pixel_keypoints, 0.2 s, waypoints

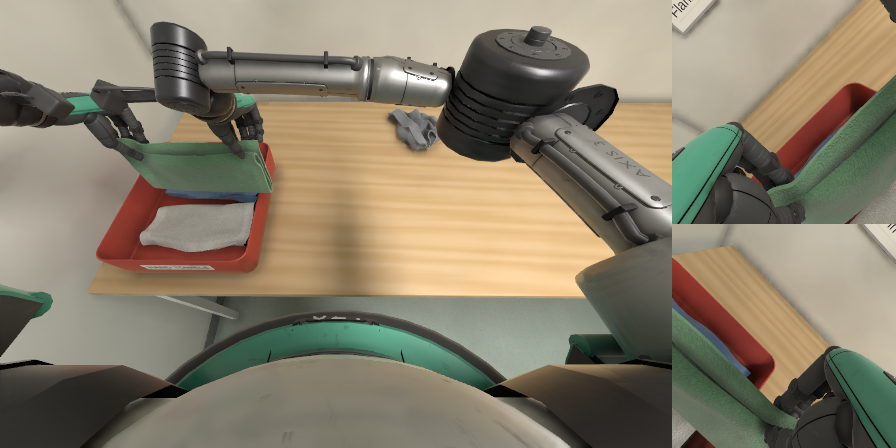R -196 -157 457, 1 47 88, -18 -87 46, 2, tips 15 32 125, 21 49 125, 4 50 125, -13 47 121, -28 49 109. L -395 -153 452, 0 45 89, -19 88 -44, 5, tips 16 -30 125, 21 -50 125, 4 -50 125, -12 -47 122, -28 -49 109. Base. Head 0 57. Camera 1356, 0 -49 -87

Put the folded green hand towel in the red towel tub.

R352303517385392516386384510t501514496i499492497m501497498r500501500l501500500 L221305514284395513290385507t501484495i499508497m500503498r500500500l500499500 B500500500 E504500
